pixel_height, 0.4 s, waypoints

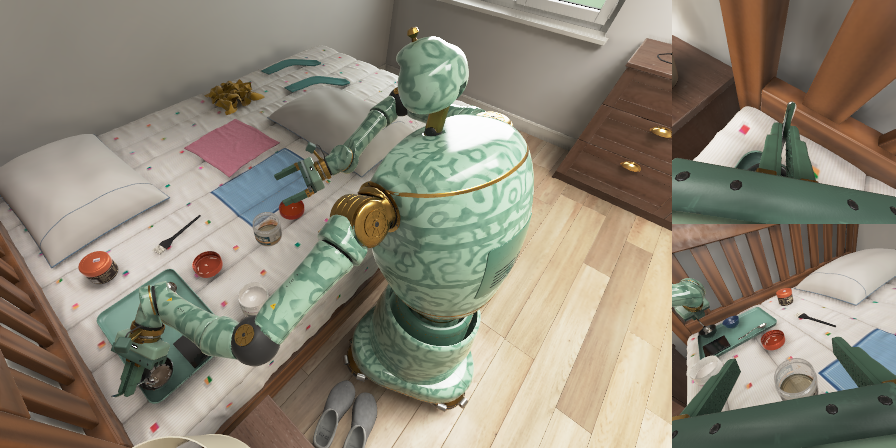R -149 712 744, -90 32 -31, -32 0 95, 110. L -456 824 200, -30 60 -74, -93 0 37, 7. Base. Camera 923, 2 76 65, 100 -2 0

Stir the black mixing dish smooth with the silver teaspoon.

R282188211 L123380088518546488493
